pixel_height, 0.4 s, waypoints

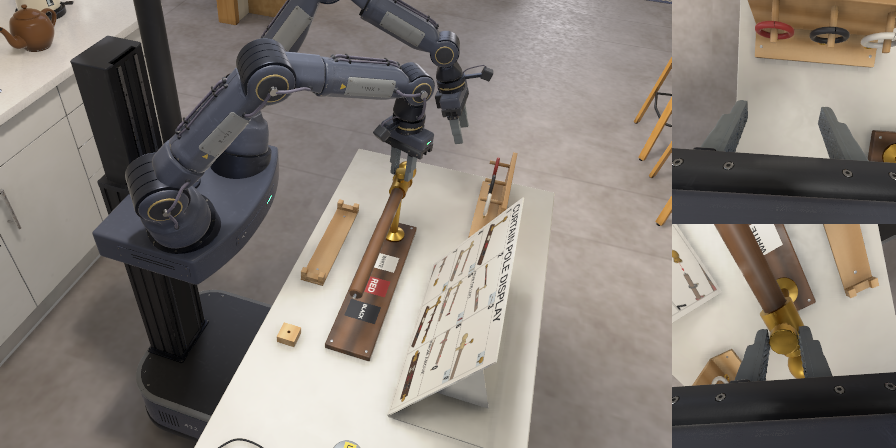R 173 806 1041, 0 100 0, -76 0 65, 28. L 346 828 1246, 32 94 -11, -33 0 -94, 70. Base. Camera 1022, 2 68 73, 100 -3 0

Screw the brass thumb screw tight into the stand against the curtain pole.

R401171215500489500511 L460130194 B500500500
